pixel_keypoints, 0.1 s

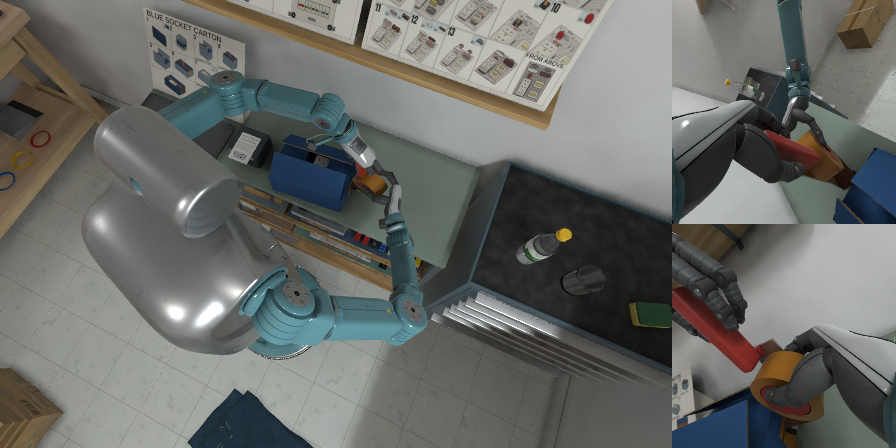R 112 -135 1151, -72 -55 43, 64 -76 10, 48, tips 14 17 124, 20 80 125, 4 80 125. L 77 -171 1057, 11 13 99, -78 -60 17, 44, tips 16 -17 124, 21 -77 126, 5 -76 125. Base. Camera 2072, -1 -34 -94

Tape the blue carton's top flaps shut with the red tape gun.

R564464499529444500539425499t504529493i500481497m500489498 L522391501518402500533419501t500495500i500503500m500502501 B500500500
